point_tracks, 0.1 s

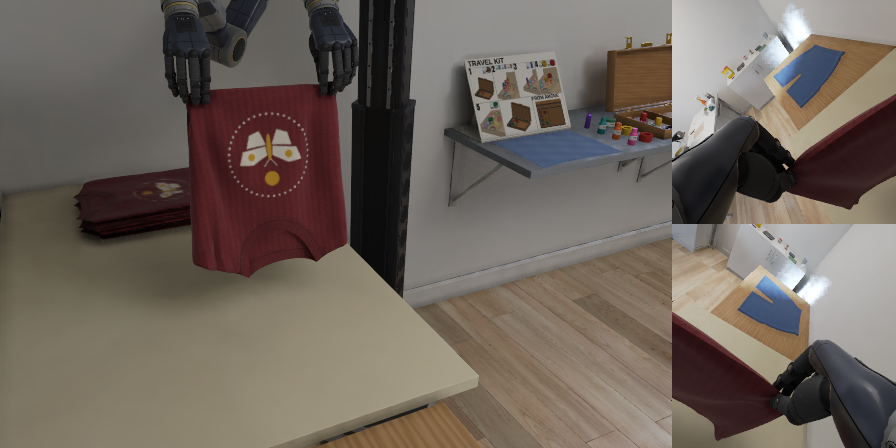R -239 -227 1068, 1 92 40, 31 38 -87, 2, tips 15 33 125, 21 50 126, 4 50 125, -13 47 122, -28 49 109. L -18 -257 1129, 2 92 40, -30 -38 87, 2, tips 16 -32 125, 21 -50 125, 2 -49 126, -13 -47 122, -28 -49 109. Base. Camera 1505, 0 -89 -45
0: (193.2, 24.3, 1.020)
1: (199.8, 94.0, 1.078)
2: (201.2, 96.3, 1.058)
3: (0.015, 0.033, 0.125)
4: (0.021, 0.050, 0.126)
5: (0.004, 0.050, 0.125)
6: (-0.013, 0.047, 0.122)
7: (-0.028, 0.049, 0.109)
10: (323.7, 19.1, 1.081)
11: (323.5, 85.3, 1.139)
12: (327.0, 87.4, 1.119)
13: (0.016, -0.032, 0.125)
14: (0.021, -0.050, 0.125)
15: (0.002, -0.049, 0.126)
16: (-0.013, -0.047, 0.122)
17: (-0.028, -0.049, 0.109)
base: (0.000, 0.000, 0.000)

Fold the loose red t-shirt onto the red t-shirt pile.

0: (192.7, 24.4, 1.020)
1: (199.4, 94.2, 1.077)
2: (200.7, 96.3, 1.059)
3: (0.019, 0.068, 0.109)
4: (0.019, 0.031, 0.116)
5: (0.005, 0.041, 0.121)
10: (323.4, 19.1, 1.081)
11: (323.5, 85.3, 1.137)
12: (326.6, 87.2, 1.120)
13: (0.019, -0.066, 0.110)
14: (0.019, -0.031, 0.116)
15: (0.005, -0.039, 0.121)
16: (-0.013, -0.048, 0.122)
base: (0.006, 0.005, -0.095)
